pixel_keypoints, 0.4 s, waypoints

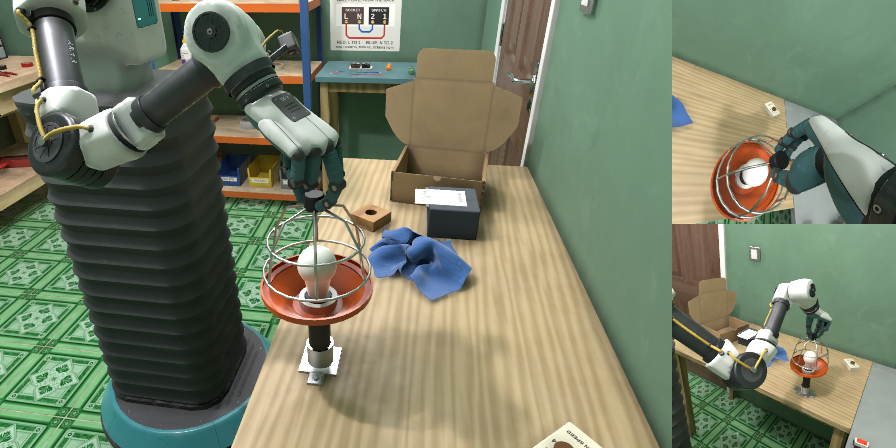R -28 -36 629, 5 86 51, 84 24 -49, 20, tips 15 27 125, 24 62 127, 6 62 125, -10 43 56, -22 42 51. Base. Camera 574, -1 -87 -49

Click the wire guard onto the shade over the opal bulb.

R482349501474473504490482517t503517495i499490497m500494498r500500500l501500500 B500500499
